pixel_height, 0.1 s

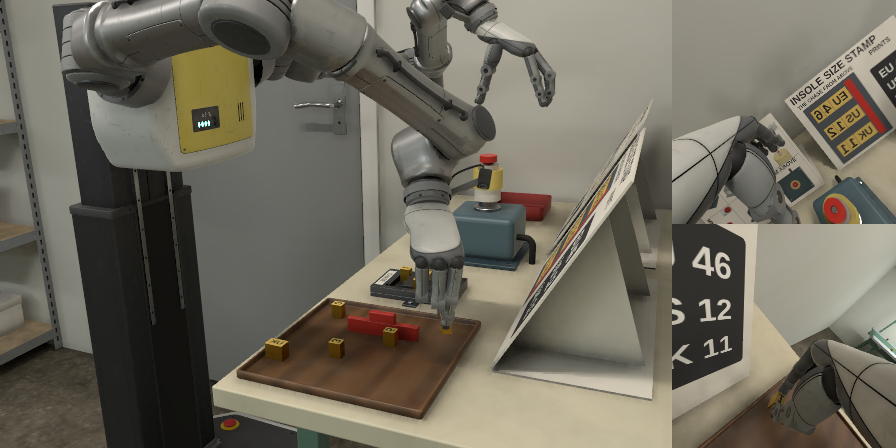R 131 368 822, 0 100 0, -4 0 -100, 4, tips 16 36 134, 17 65 135, 7 48 76, -11 44 67. L 322 131 1255, 0 100 0, -88 0 47, 104, tips 9 10 133, 25 -112 135, 6 -113 135, -11 -113 131. Base. Camera 435, -1 28 96, 100 4 0

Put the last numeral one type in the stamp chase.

R440298079500520500496t501513496i502487496m500500497r500501497 L510098304500500500500 B500500500
